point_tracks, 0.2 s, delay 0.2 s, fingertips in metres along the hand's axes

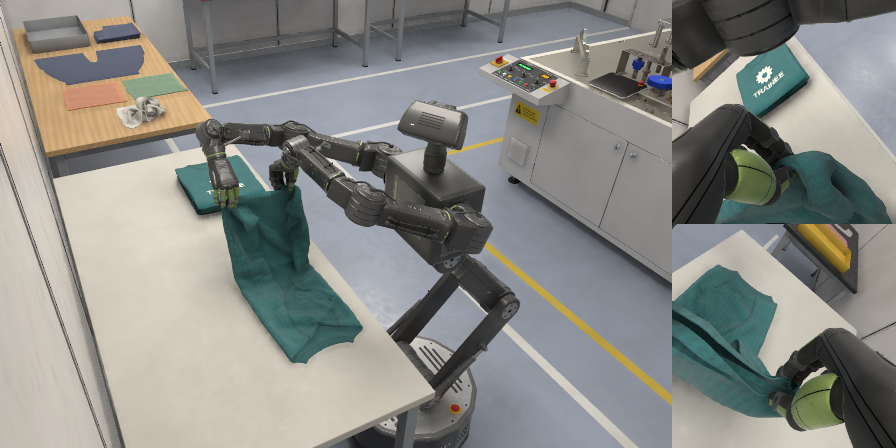R -319 -65 1788, -2 81 58, 47 52 -71, 0, tips 17 40 124, 21 57 126, 6 53 126, -13 47 121, -28 49 110. L -149 -113 1860, -2 81 58, 47 52 -71, 0, tips 16 -43 122, 21 -57 127, 3 -54 125, -13 -47 122, -28 -49 109. Base. Camera 1274, 2 -81 -58
0: (227.1, 167.5, 1.719)
1: (229.2, 200.1, 1.796)
2: (231.5, 203.4, 1.781)
3 thumb: (0.017, 0.040, 0.124)
4 index: (0.021, 0.057, 0.126)
5 middle: (0.006, 0.053, 0.126)
6 ring: (-0.013, 0.047, 0.121)
7 little: (-0.028, 0.049, 0.110)
10: (286.7, 154.0, 1.790)
11: (289.2, 188.9, 1.853)
12: (286.6, 185.9, 1.867)
13 thumb: (0.016, -0.043, 0.122)
14 index: (0.021, -0.057, 0.127)
15 middle: (0.003, -0.054, 0.125)
16 ring: (-0.013, -0.047, 0.122)
17 little: (-0.028, -0.049, 0.109)
base: (0.000, 0.000, 0.000)

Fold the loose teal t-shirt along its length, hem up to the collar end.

0: (233.9, 177.5, 1.681)
1: (235.1, 209.2, 1.762)
2: (237.7, 212.8, 1.749)
3 thumb: (0.021, 0.077, 0.102)
4 index: (0.020, 0.032, 0.114)
5 middle: (0.005, 0.041, 0.119)
7 little: (-0.028, 0.050, 0.109)
10: (293.0, 162.2, 1.757)
11: (294.7, 196.7, 1.824)
12: (291.8, 193.4, 1.837)
13 thumb: (0.021, -0.077, 0.102)
14 index: (0.019, -0.030, 0.114)
15 middle: (0.005, -0.042, 0.119)
16 ring: (-0.013, -0.047, 0.121)
